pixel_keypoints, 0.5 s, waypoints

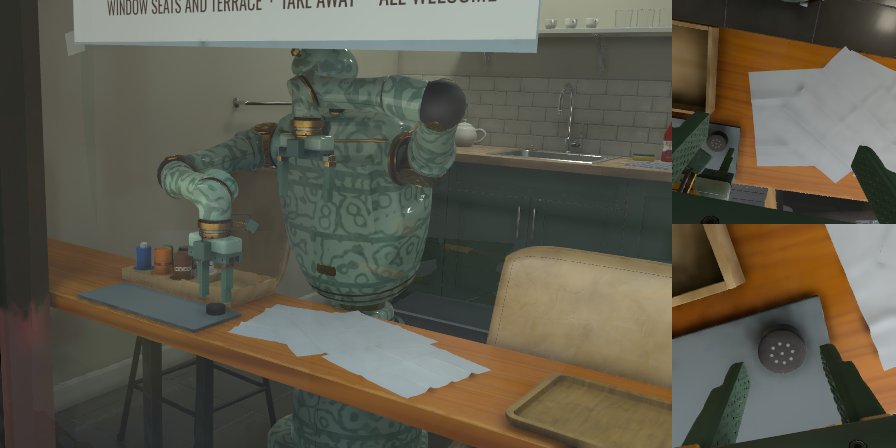R -247 141 1467, -3 98 19, 79 15 -60, 55. L -64 -64 1491, -4 98 19, 79 14 -60, 110. Base. Camera 474, 4 -98 -19

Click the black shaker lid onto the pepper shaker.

R378538505367617505391629505 L470366500 B500500500
